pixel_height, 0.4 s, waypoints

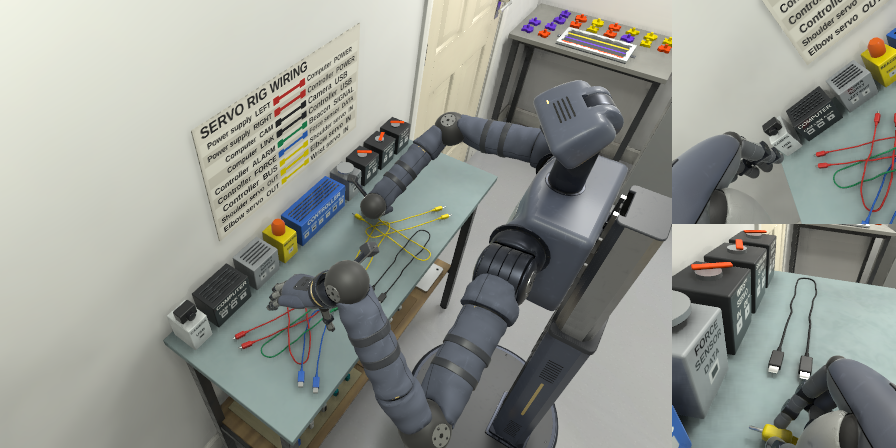R 104 1152 1149, -35 87 36, 71 0 70, 0, tips 15 36 123, 16 58 124, 7 45 63, -10 42 57, -22 42 51. L -57 851 557, 0 100 0, 82 0 -57, 96, tips 15 12 123, 21 -106 124, 4 -106 125, -13 -107 122, -28 -104 102. Base. Camera 1172, 0 73 68, 100 0 0

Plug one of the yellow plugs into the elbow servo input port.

R367204039500500500500t503525490i505475488m500500500r500500500l500500500 L306311321 B500500500
